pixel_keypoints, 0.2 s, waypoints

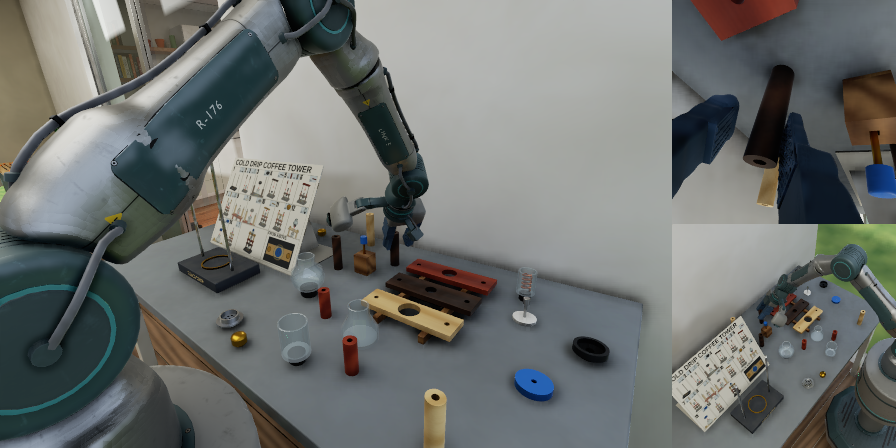R 140 48 890, -2 59 81, -98 13 -12, 39. Base. Camera 423, -7 -94 -34

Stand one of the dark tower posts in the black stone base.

R560484501559525499545527502 B500500500
